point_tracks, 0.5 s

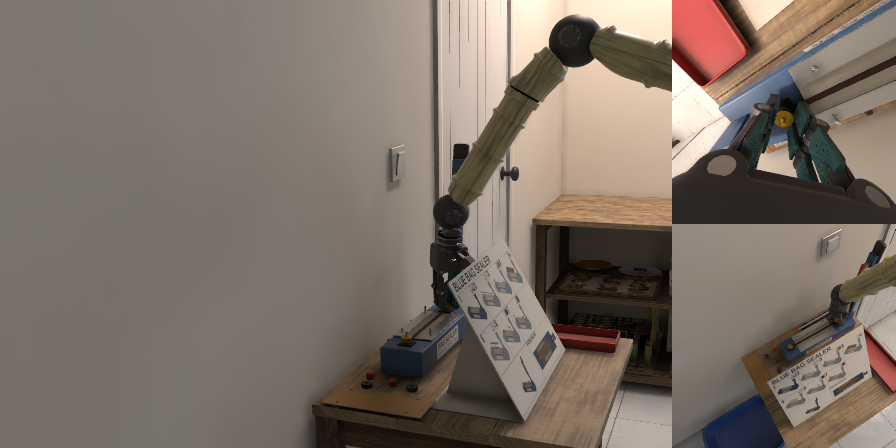R 276 189 2060, -1 95 32, -96 9 -27, 22. Base. Camera 691, -3 -98 -19
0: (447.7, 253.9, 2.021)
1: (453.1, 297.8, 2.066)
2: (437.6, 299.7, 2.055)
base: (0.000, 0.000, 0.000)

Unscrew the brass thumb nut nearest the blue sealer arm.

0: (446.6, 253.9, 2.024)
1: (456.5, 297.7, 2.068)
2: (434.3, 299.6, 2.060)
